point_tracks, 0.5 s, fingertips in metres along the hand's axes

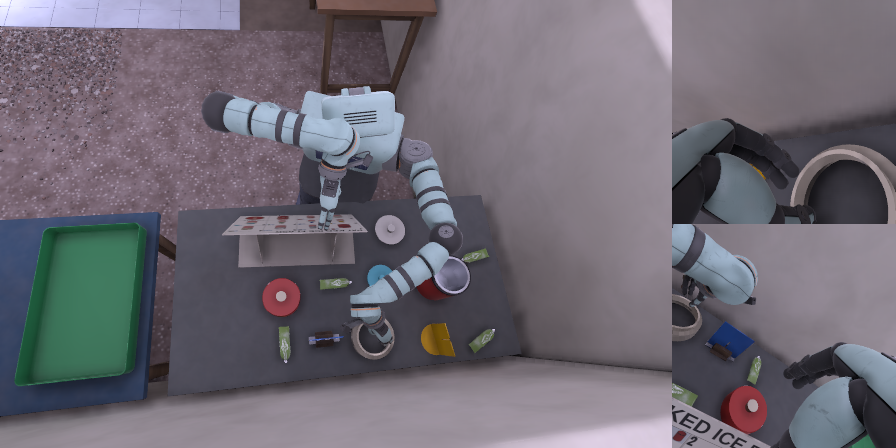R -19 -38 847, -10 32 94, -21 92 -34, 81, tips 13 -10 103, 18 89 104, 3 90 105. L 126 342 1008, -10 32 94, -76 -63 14, 24, tips 12 -21 104, 20 -58 105, 5 -58 105. Base. Camera 1172, 10 -32 -94
0: (331.9, 189.3, 0.734)
1: (331.8, 191.5, 0.864)
2: (323.2, 226.3, 0.830)
3 thumb: (0.013, -0.010, 0.103)
4 index: (0.018, 0.089, 0.104)
5 middle: (0.003, 0.090, 0.105)
10: (384.9, 332.8, 0.895)
11: (369.9, 328.1, 1.011)
12: (381.0, 337.7, 1.005)
13 thumb: (0.012, -0.021, 0.104)
14 index: (0.020, -0.058, 0.105)
15 middle: (0.005, -0.058, 0.105)
base: (0.000, 0.000, 0.000)

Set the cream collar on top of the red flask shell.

0: (331.9, 189.4, 0.734)
1: (331.7, 191.6, 0.864)
2: (323.2, 226.4, 0.831)
10: (389.1, 337.9, 0.908)
11: (373.9, 332.7, 1.024)
12: (384.9, 342.2, 1.018)
13 thumb: (0.013, -0.021, 0.104)
